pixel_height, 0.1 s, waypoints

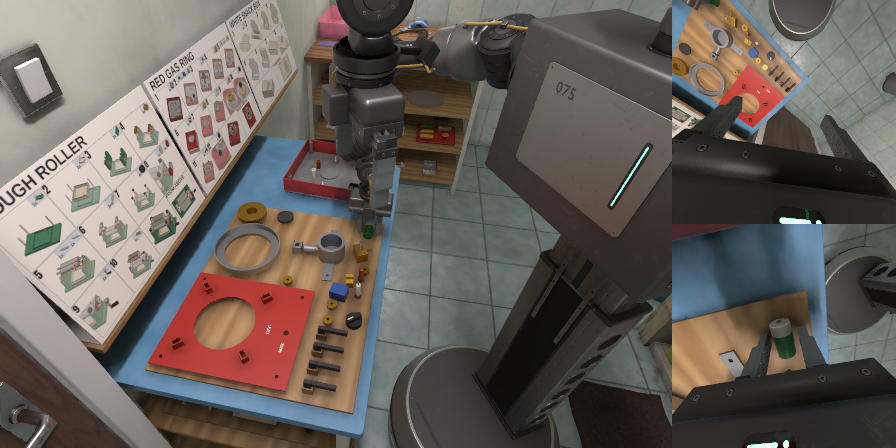R 93 753 778, 0 100 0, 98 0 -20, 39. L 31 292 413, 0 100 0, 33 0 -94, 110. Base. Camera 779, 0 69 73, 100 0 0

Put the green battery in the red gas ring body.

R368228027500499500461 L359169487 B500500501
